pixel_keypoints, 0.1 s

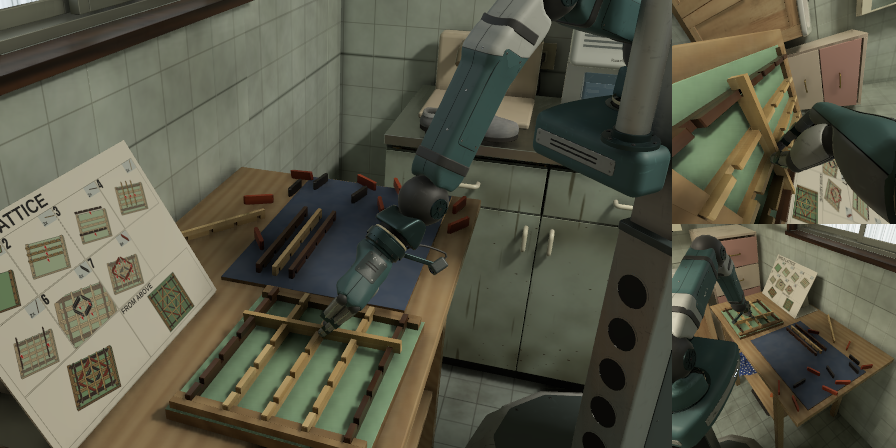R -12 152 1046, -54 66 51, -38 35 -86, 0, tips 15 38 125, 17 57 126, 6 40 64. Base. Camera 662, 1 -89 -45

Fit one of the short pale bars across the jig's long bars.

R536576501493645503487656499t500494500i500505499m500500500 B500500500
